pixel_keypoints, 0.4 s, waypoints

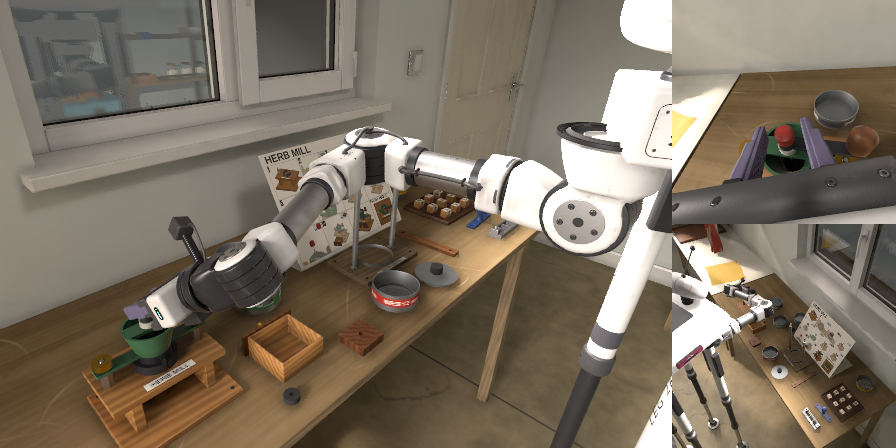R -283 117 650, -79 25 55, 43 -40 81, 40. Base. Camera 590, 2 -89 -45

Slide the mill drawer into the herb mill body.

R361547470300603477330561480 B500500500
